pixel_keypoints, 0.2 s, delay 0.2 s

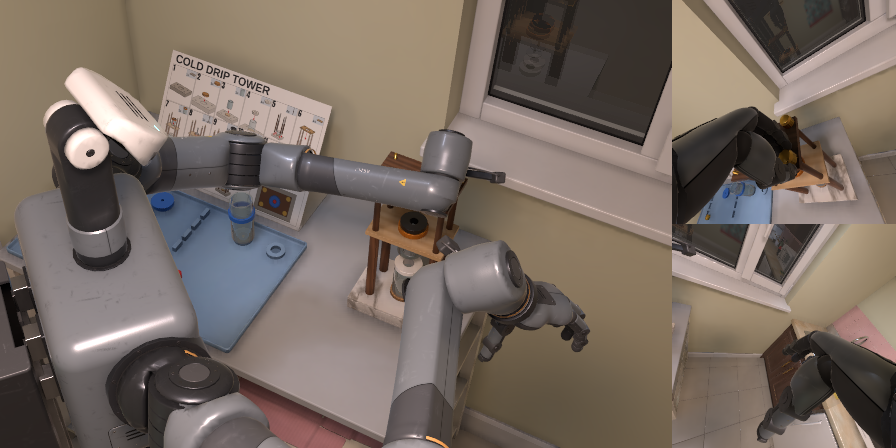R 253 154 1219, -3 69 72, 92 -27 30, 96, tips 17 -13 122, 29 106 123, 6 107 125, -18 107 121. L 197 -49 1657, -4 69 72, -11 72 -69, 20, tips 17 -29 124, 25 -66 124, 6 -65 125, -13 -40 67. Base. Camera 2315, 3 -69 -72

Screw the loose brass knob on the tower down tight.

R704582500 L615384500606464504608451497t501491497i500503499m500503499r500500498 B500500500
